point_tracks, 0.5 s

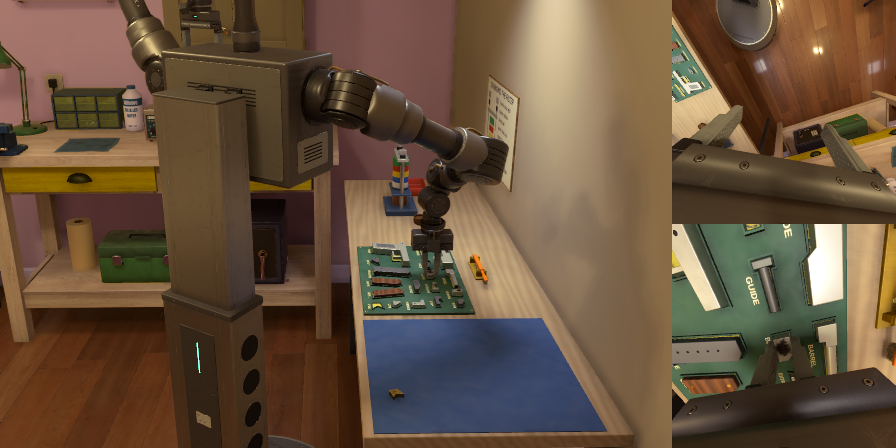R 265 133 2003, 1 93 36, 100 -1 1, 20. L -386 -497 2082, 0 93 36, -84 -19 51, 110. Base. Camera 863, 0 -93 -36
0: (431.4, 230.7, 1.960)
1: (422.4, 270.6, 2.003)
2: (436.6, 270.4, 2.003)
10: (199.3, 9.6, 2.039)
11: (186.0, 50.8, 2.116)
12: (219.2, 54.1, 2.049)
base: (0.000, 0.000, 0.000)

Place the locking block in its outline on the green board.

0: (431.4, 231.1, 1.960)
1: (419.6, 270.9, 2.003)
2: (439.5, 270.7, 2.004)
10: (199.5, 9.6, 2.039)
11: (186.1, 50.8, 2.115)
12: (219.3, 54.1, 2.049)
